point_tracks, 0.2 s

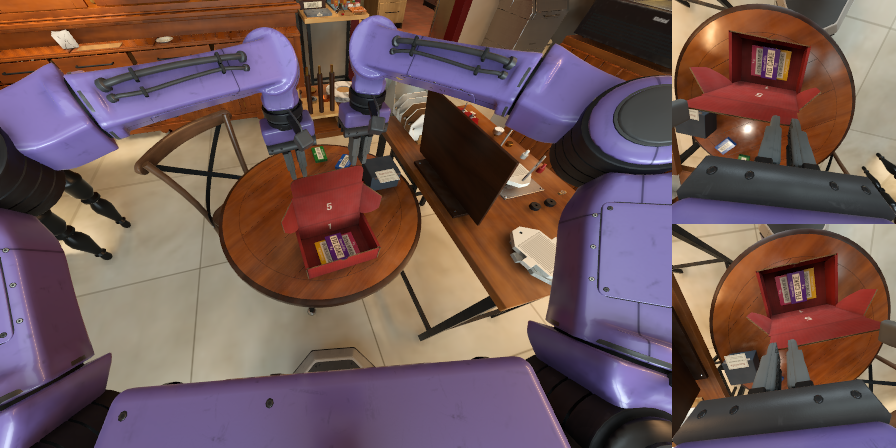R 52 -160 539, -5 59 81, -95 22 -22, 14. L -87 -123 512, 5 56 83, -95 28 -14, 14. Base. Head -4 55. Camera 659, 0 -57 -82
0: (364.2, 105.9, 0.442)
1: (362.9, 155.2, 0.542)
2: (349.9, 157.4, 0.535)
10: (284.6, 119.9, 0.413)
11: (289.5, 171.1, 0.510)
12: (303.9, 167.5, 0.514)
base: (0.000, 0.000, 0.000)
head: (-0.069, 0.959)

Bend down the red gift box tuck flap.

0: (362.2, 112.4, 0.458)
1: (361.3, 159.1, 0.559)
2: (348.7, 161.4, 0.551)
10: (285.9, 126.4, 0.429)
11: (290.5, 174.9, 0.526)
12: (304.4, 171.2, 0.531)
head: (-0.071, 0.958)
